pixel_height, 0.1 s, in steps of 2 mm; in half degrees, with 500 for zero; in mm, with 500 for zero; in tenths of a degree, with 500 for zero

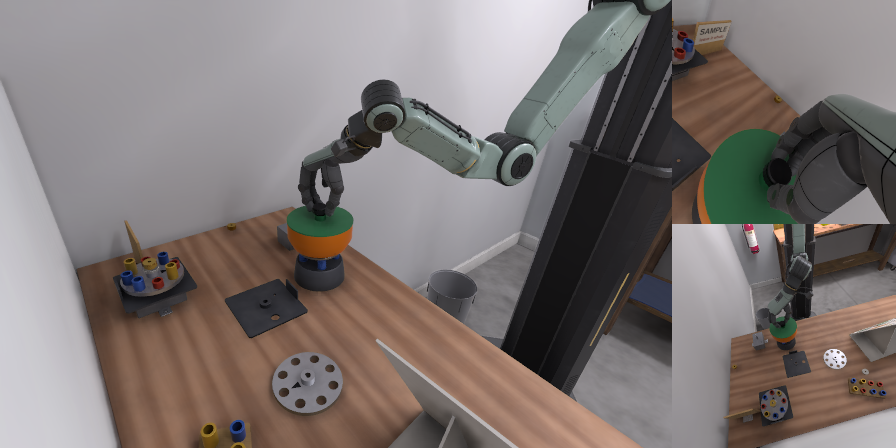R -19 350 715, 0 100 0, -73 0 68, 22, tips 18 36 147, 31 79 150, 8 74 149, -14 52 67. Base. Camera 1401, 2 48 88, 100 -3 0

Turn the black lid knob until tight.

R320206524501485500486t499500500i501499500m499500500r500500500 B500500500
